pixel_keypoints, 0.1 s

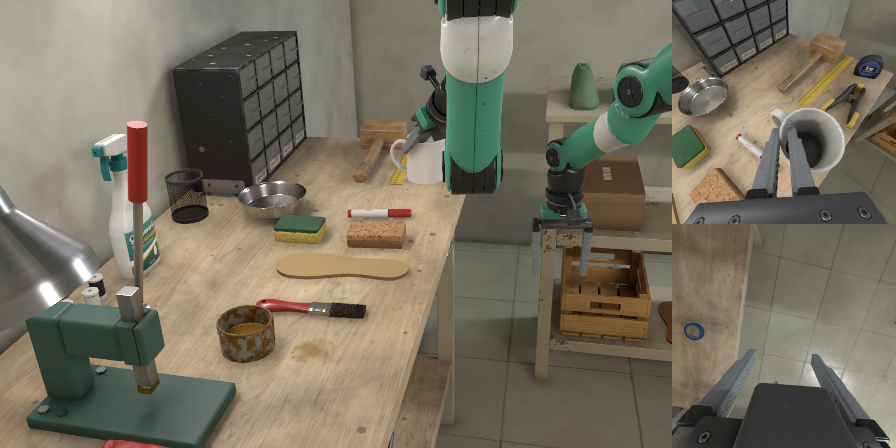R 444 90 1448, 7 90 43, 99 0 -16, 80. L 156 -160 1508, -32 39 87, 86 -27 44, 11. Base. Camera 1558, -7 -90 -43

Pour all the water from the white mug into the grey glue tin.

R724484500 L573336483548382480541385481 B500500500
